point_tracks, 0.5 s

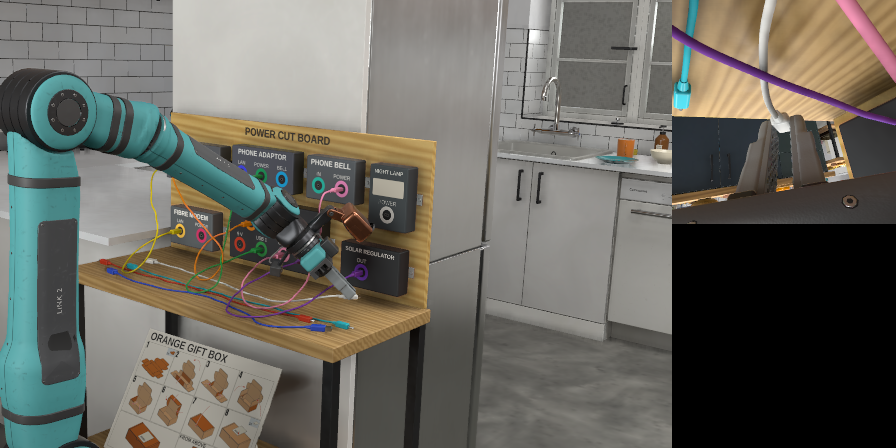R 26 138 1775, 68 72 16, -1 -21 98, 12. Camera 545, 4 -98 -20
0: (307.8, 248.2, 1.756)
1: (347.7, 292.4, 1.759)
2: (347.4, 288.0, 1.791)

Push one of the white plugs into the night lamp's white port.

0: (299.9, 210.2, 1.723)
1: (338.8, 256.0, 1.732)
2: (338.7, 253.6, 1.752)
